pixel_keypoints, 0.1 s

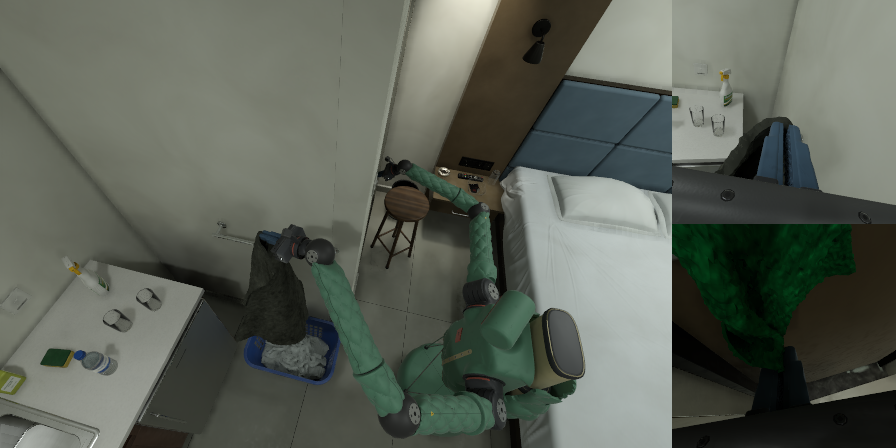R 259 -310 2012, -69 12 71, 35 -81 48, 2. L -224 37 1007, -86 -23 46, 47 -70 53, 4. Camera 2362, 4 -59 -81

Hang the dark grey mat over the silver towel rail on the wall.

R555419500539427502540425499 L459531499430513496428518501
